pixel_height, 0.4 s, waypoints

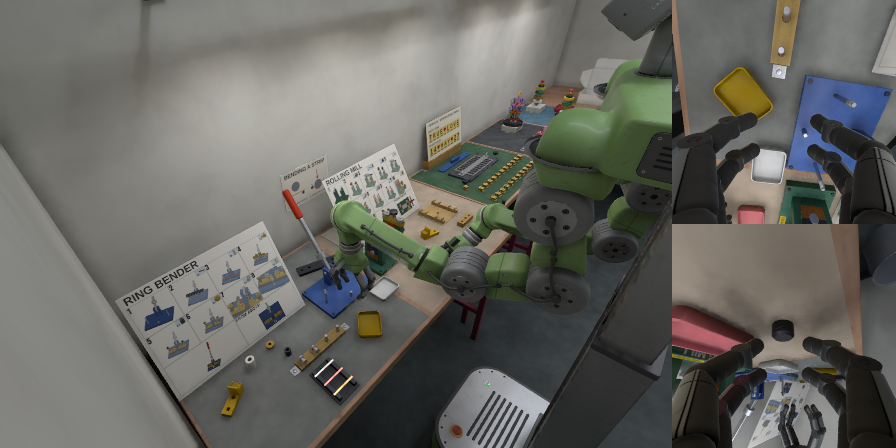R 273 801 822, -68 71 -18, 26 0 -97, 39, tips 18 -28 147, 18 27 146, -18 27 146, -18 -28 146. L -2 731 706, 0 100 0, -79 0 61, 54, tips 19 34 147, 18 -35 146, -18 -34 146, -18 34 147. Base. Camera 841, -4 58 82, 100 7 0

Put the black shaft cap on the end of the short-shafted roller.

R434274026500500500501t500500500i500500500m500500500r500500501 L352286110500500500501t500500500i500499500m500500500r500500500 B500500500
